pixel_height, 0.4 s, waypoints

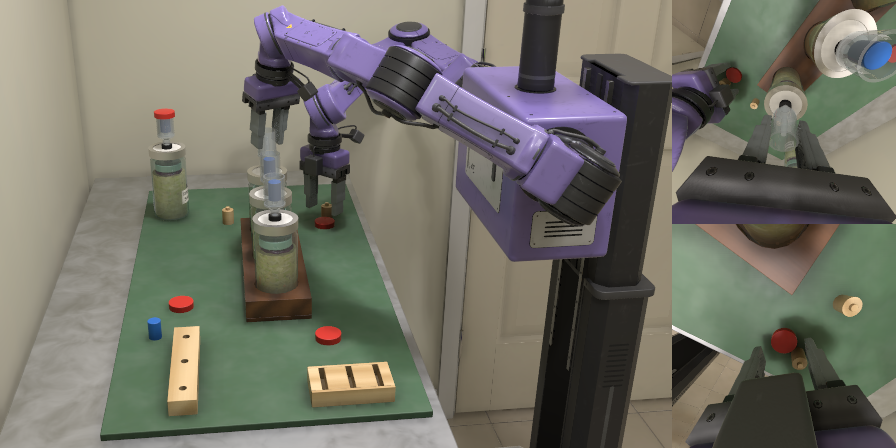R -18 675 1632, 0 100 0, -79 0 61, 58. L -125 495 1521, -12 98 16, -80 0 -60, 35. Base. Camera 735, 0 40 92, 100 -1 0

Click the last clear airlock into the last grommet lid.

R324204059 L266146222500500500490 B500500500
